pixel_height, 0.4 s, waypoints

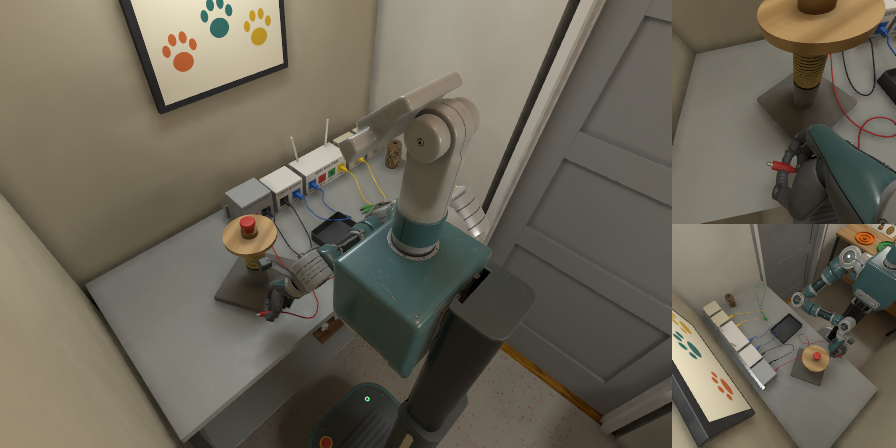R -158 864 488, -41 75 -52, -26 45 86, 1, tips 18 34 106, 19 57 107, 6 45 63, -10 43 56, -22 42 51. Base. Camera 961, 2 73 69, 100 -2 0

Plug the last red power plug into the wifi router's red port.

R265316097500500500499t500505498i501495498m500500501r500500500l501499500 B508431500
